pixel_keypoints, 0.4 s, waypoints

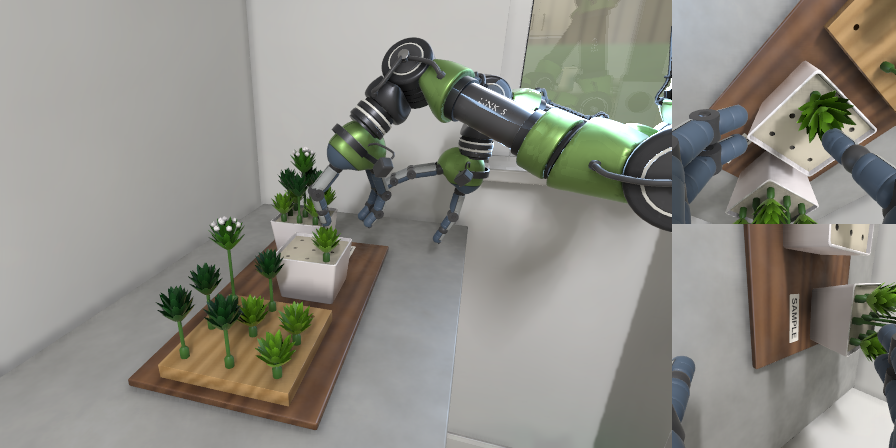R 150 -27 795, -69 63 36, -71 -69 -16, 126, tips 0 -75 146, 12 74 147, -12 74 147. L 18 -12 668, -12 87 48, -92 8 -38, 53, tips 0 36 144, 12 -34 147, -12 -34 147. Base. Camera 1216, 0 -93 -37

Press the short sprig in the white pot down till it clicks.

R625415501600516501549437501i500500500m500500500 L516382494490493500529485494t500497504i500500500m500500500 B500500500
